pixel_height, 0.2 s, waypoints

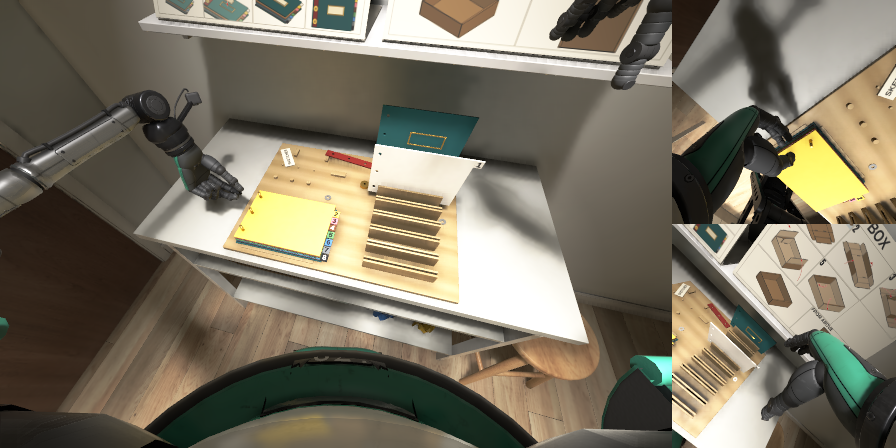R 278 113 303, 0 100 0, 2 0 100, 96, tips 15 -12 123, 21 106 124, 4 106 125, -13 107 122, -28 104 102. L -243 442 393, 78 56 -26, 55 -82 -13, 16, tips 15 -32 124, 24 -63 125, 7 -63 125, -10 -41 66, -21 -39 59. Base. Head 1 52. Camera 526, 0 83 55, 100 0 0

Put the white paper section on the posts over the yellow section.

R591048413 L237187090510503495499t500500500i500500500m500500500r500500500l500500500 B500500500 E500500
